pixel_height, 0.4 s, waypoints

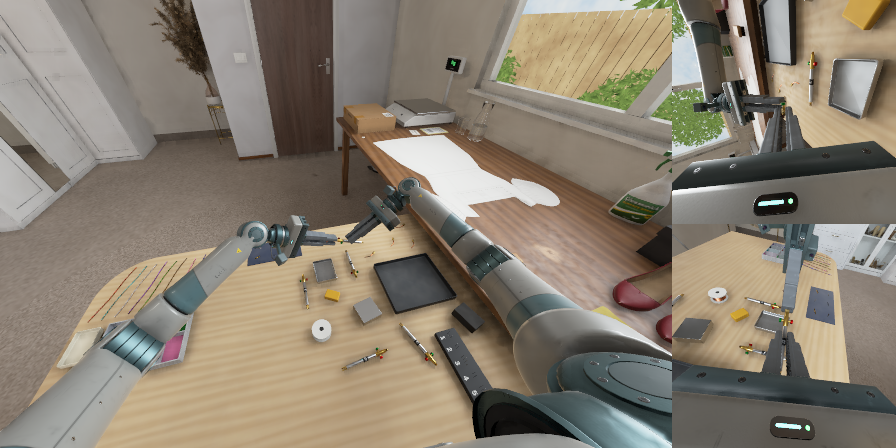R 52 559 554, -77 55 -33, -40 0 92, 8. L -13 539 526, 83 44 35, -40 90 -18, 7. Base. Head -17 41. Camera 654, 0 66 75, 100 0 0

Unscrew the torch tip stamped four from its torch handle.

R350237095500500500492 L331239114448472478493 B500500500
